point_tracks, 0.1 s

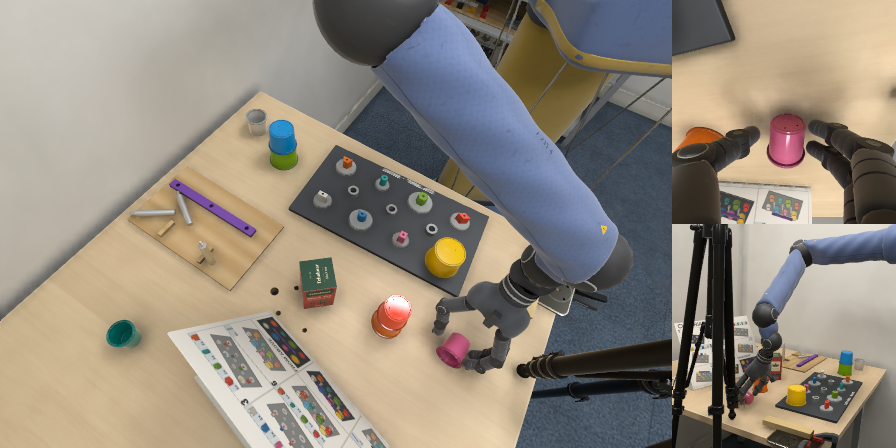R 252 247 741, -34 69 64, 72 62 -30, 62, tips 0 -43 177, 15 41 178, -15 41 178. Base. Camera 783, 7 -49 -87
0: (492.1, 310.9, 0.664)
1: (440.4, 327.9, 0.753)
2: (472.8, 356.3, 0.729)
3: (0.000, -0.043, 0.177)
4: (0.015, 0.041, 0.178)
5: (-0.015, 0.041, 0.178)
base: (0.000, 0.000, 0.000)

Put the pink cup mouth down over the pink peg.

0: (495.3, 304.5, 0.685)
1: (440.3, 327.2, 0.755)
2: (472.7, 355.8, 0.731)
